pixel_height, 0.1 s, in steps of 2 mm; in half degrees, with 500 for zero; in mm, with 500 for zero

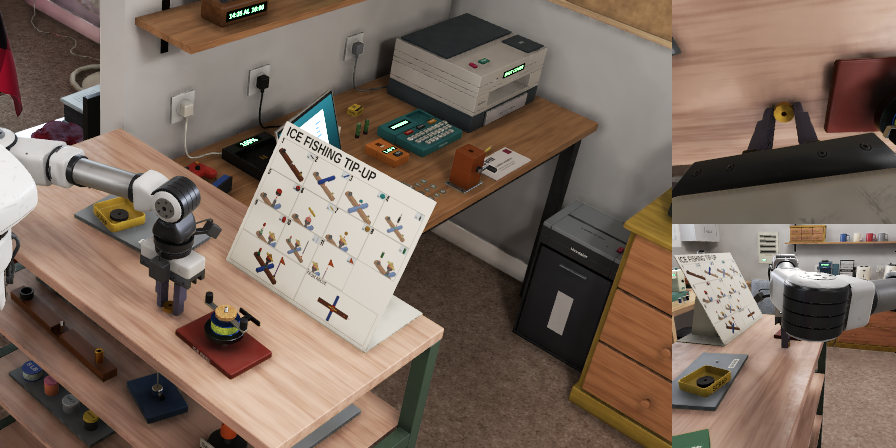R -156 1149 1433, -1 100 0, 83 0 -56, 27. Camera 1959, 7 55 83, 99 -13 0

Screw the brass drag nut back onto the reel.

R169300407500499500494
